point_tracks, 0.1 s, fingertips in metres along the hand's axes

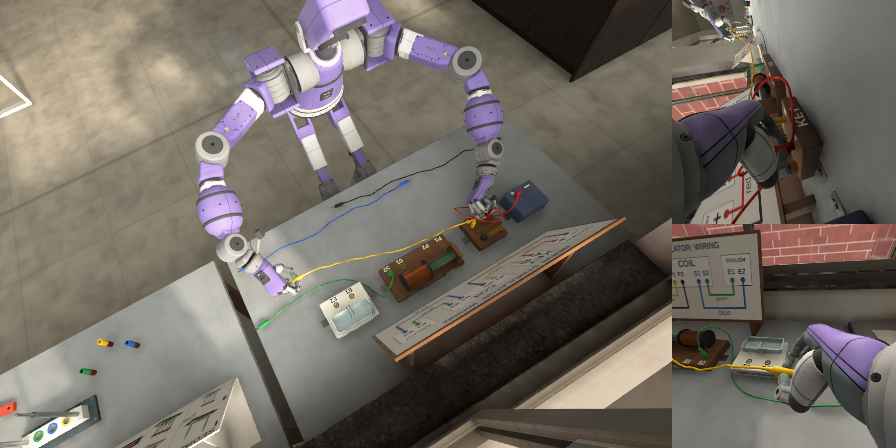R -114 170 1094, 64 15 75, 36 81 -47, 1, tips 17 34 106, 19 56 108, 7 45 62, -10 43 56. L 504 -20 1202, 48 87 3, 86 -48 16, 0, tips 16 -36 106, 18 -57 108, 6 -45 63, -10 -43 56. Base. Camera 1158, -12 -45 -88
0: (265.7, 278.3, 1.004)
1: (296.0, 276.5, 1.099)
2: (298.2, 282.8, 1.089)
3 thumb: (0.017, 0.034, 0.106)
4 index: (0.019, 0.056, 0.108)
5 middle: (0.007, 0.045, 0.062)
6 ring: (-0.010, 0.043, 0.056)
10: (470.6, 185.1, 1.199)
11: (490.4, 215.5, 1.203)
12: (485.4, 218.5, 1.200)
13 thumb: (0.016, -0.036, 0.106)
14 index: (0.018, -0.057, 0.108)
15 middle: (0.006, -0.045, 0.063)
16 ring: (-0.010, -0.043, 0.056)
base: (0.000, 0.000, 0.000)

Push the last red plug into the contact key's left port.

0: (266.0, 278.5, 1.004)
1: (296.4, 276.9, 1.099)
2: (298.4, 282.8, 1.089)
3 thumb: (0.017, 0.043, 0.102)
4 index: (0.020, 0.047, 0.103)
10: (470.5, 187.2, 1.209)
11: (490.1, 217.3, 1.214)
12: (485.2, 220.2, 1.211)
13 thumb: (0.021, -0.062, 0.087)
14 index: (0.025, -0.030, 0.087)
